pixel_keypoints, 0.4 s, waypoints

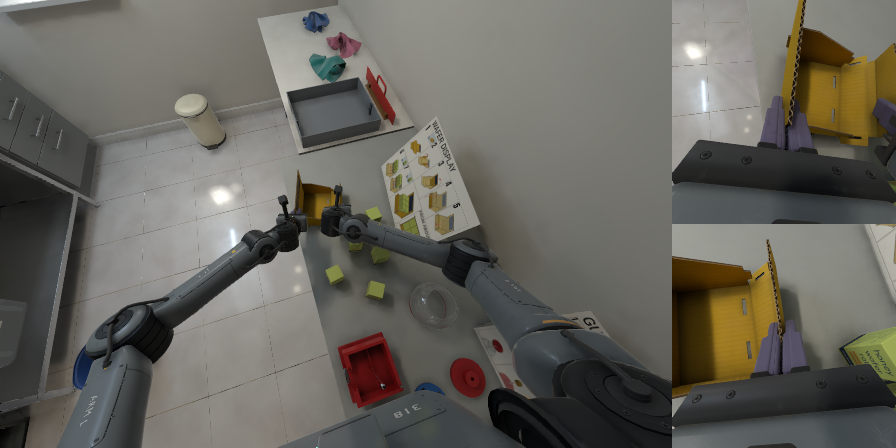R 19 -62 863, 14 -29 95, 98 -7 -16, 7. L -141 -40 820, 0 -37 93, 100 -1 0, 7. Base. Camera 1616, 0 -40 -92

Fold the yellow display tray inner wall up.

R492483481493472483497472487 L457502501464483501460482501 B500500500
